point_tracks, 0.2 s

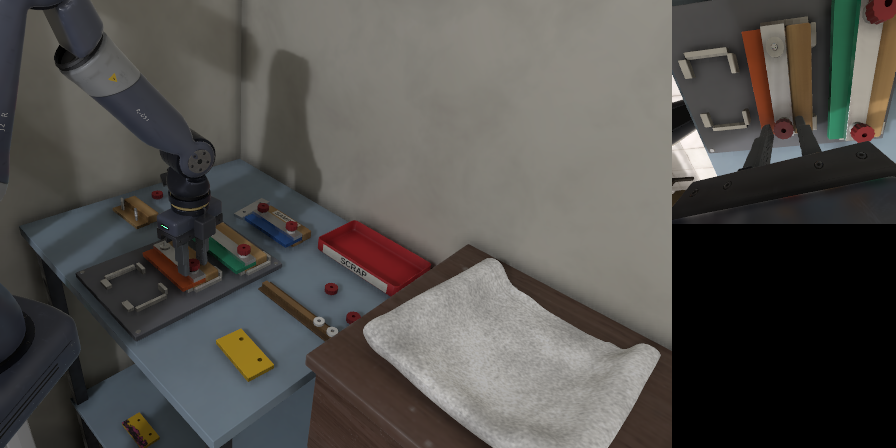R -264 72 953, -11 84 53, 54 -40 74, 34. Camera 652, 10 -84 -53
0: (189.3, 206.3, 0.889)
1: (180.8, 268.7, 0.933)
2: (202.4, 255.5, 0.972)

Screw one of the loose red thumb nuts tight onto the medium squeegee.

0: (188.2, 206.1, 0.888)
1: (188.1, 264.6, 0.944)
2: (194.7, 259.0, 0.960)
